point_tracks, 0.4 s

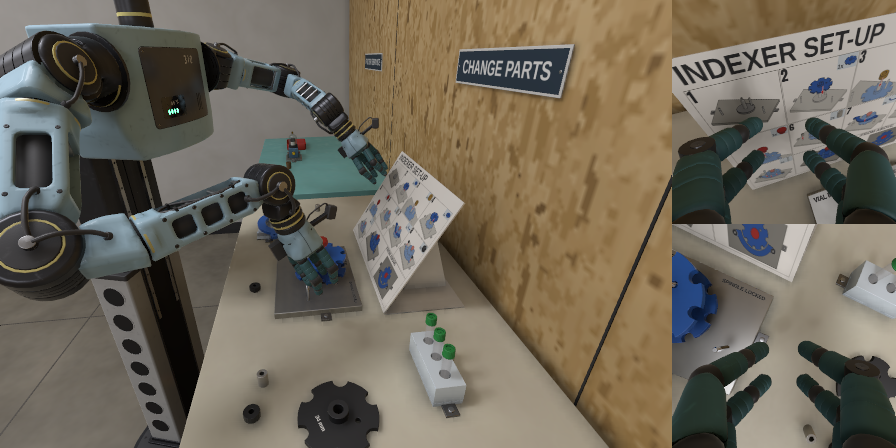R -31 108 678, 36 79 50, 51 28 -81, 26, tips 18 -21 131, 19 21 131, -19 20 131, -19 -21 131. L 120 -146 977, 65 73 23, -17 43 -89, 39, tips 19 27 131, 19 -28 131, -19 -27 131, -19 28 131. Base. Camera 1378, -1 -90 -44
0: (293.6, 230.4, 0.619)
1: (313.7, 273.2, 0.697)
2: (324.9, 282.8, 0.660)
3: (0.018, -0.021, 0.131)
4: (0.019, 0.021, 0.131)
5: (-0.019, 0.020, 0.131)
6: (-0.019, -0.021, 0.131)
10: (350.4, 138.3, 0.949)
11: (376.6, 174.6, 0.951)
12: (377.9, 168.4, 1.003)
13: (0.019, 0.027, 0.131)
14: (0.019, -0.028, 0.131)
15: (-0.019, -0.027, 0.131)
16: (-0.019, 0.028, 0.131)
base: (0.000, 0.000, 0.000)

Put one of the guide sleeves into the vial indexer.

0: (233.4, 285.8, 0.543)
1: (281.3, 316.2, 0.621)
2: (286.3, 333.2, 0.580)
3: (0.018, -0.022, 0.131)
4: (0.019, 0.022, 0.132)
5: (-0.019, 0.021, 0.131)
6: (-0.019, -0.022, 0.132)
10: (350.3, 138.2, 0.949)
11: (376.6, 174.6, 0.951)
12: (377.8, 168.4, 1.002)
14: (0.019, -0.027, 0.131)
15: (-0.019, -0.028, 0.131)
